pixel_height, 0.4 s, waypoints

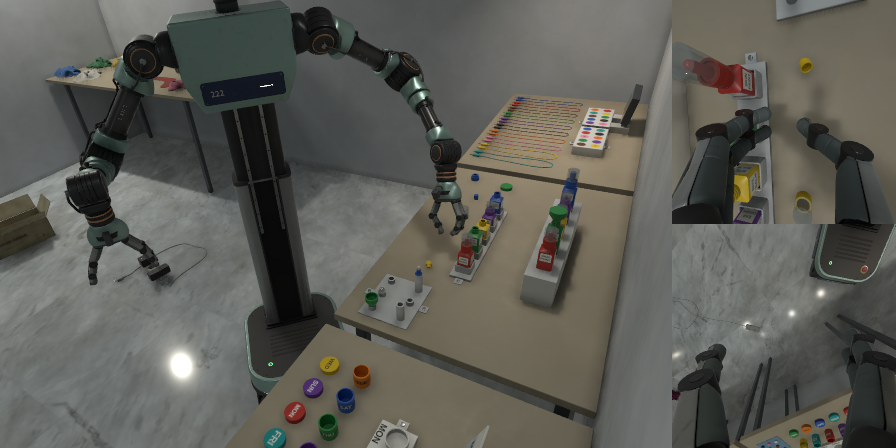R -601 674 895, 0 100 0, 90 0 43, 126, tips 0 -75 146, 12 74 147, -12 74 147. L 266 810 1151, -2 91 -42, -77 25 59, 28, tips 0 23 145, 12 -22 147, -12 -21 147. Base. Camera 897, -5 55 83, 100 9 0

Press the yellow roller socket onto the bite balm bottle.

R123268222i500500500m500500500 L433243052449485524501t500501500i500500500m500500500 B500500500
